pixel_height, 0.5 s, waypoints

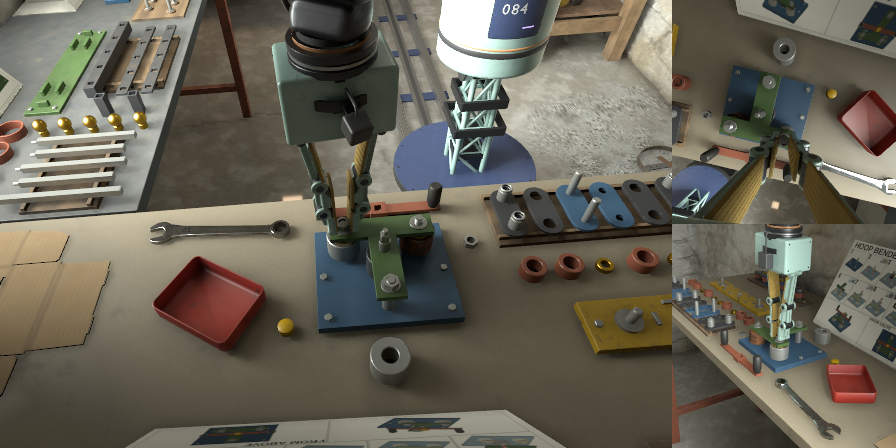R -14 466 419, 0 100 0, -99 0 -16, 18. Camera 562, -4 76 65, 100 5 0

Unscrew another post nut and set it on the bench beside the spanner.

R341213096500407500482
